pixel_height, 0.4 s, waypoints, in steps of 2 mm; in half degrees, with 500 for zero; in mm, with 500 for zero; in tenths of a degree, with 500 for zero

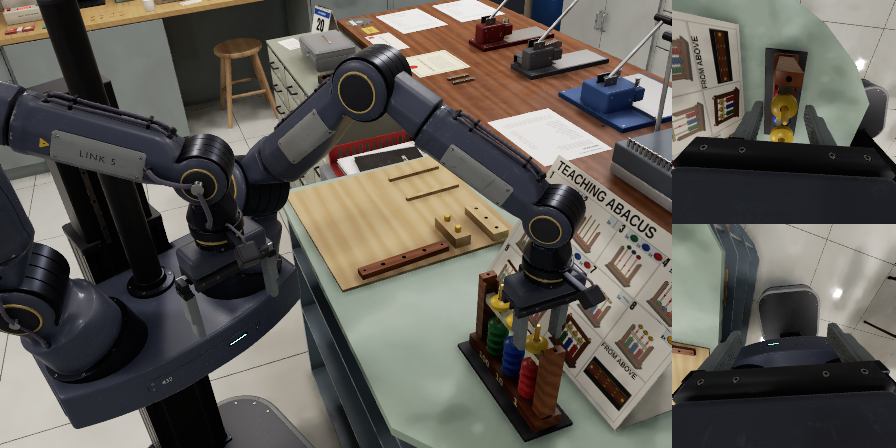R -191 573 643, 0 100 0, -77 0 -63, 110. L 253 706 683, 0 100 0, -95 0 -32, 52. Base. Camera 1613, -5 57 82, 100 9 0

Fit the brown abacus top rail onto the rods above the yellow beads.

R235305520500500500500 L519302482500484500495 B500500500
